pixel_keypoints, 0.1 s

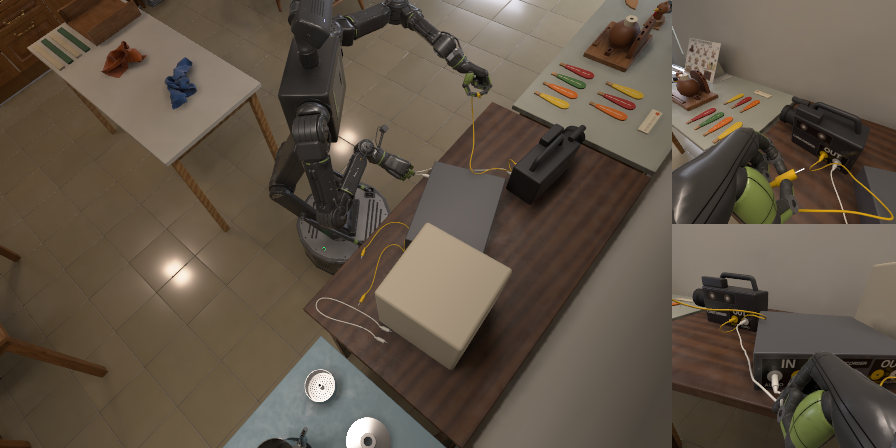R 301 -218 1722, 63 13 77, 64 48 -60, 0, tips 21 44 80, 19 40 121, 6 44 74, -10 40 66, -22 39 60. L 525 -467 1600, 18 90 38, -98 18 5, 1, tips 19 -35 107, 19 -55 108, 7 -45 63, -10 -43 56, -22 -42 51. Base. Camera 1501, -14 -48 -87

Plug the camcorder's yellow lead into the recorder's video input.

R559406500t501500500i500500499r500500499l500500500 L639259500639311500642309500t502488495i502514489m500500500r500500500l500500500 B500500500
